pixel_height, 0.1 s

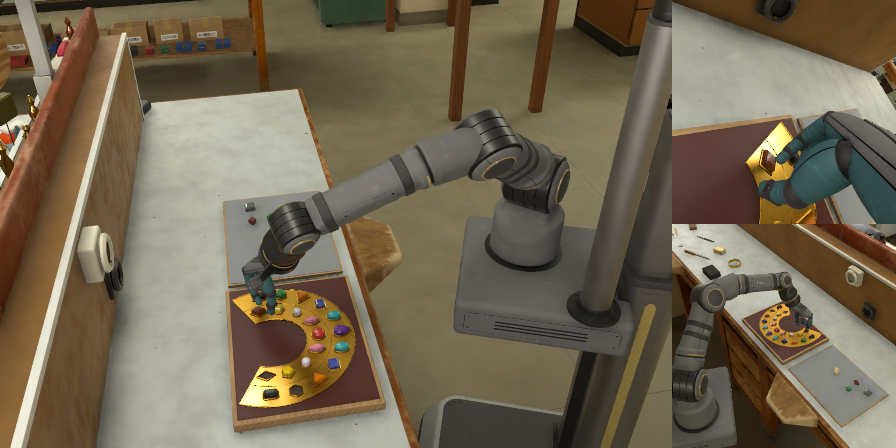R -143 762 859, 7 99 -8, -66 10 75, 13, tips 13 21 105, 12 57 105, 6 36 61. Base. Camera 808, -1 57 82, 100 3 0

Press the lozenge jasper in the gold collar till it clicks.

R263306039500500500501t500500500i500500500m499501501 B500500500
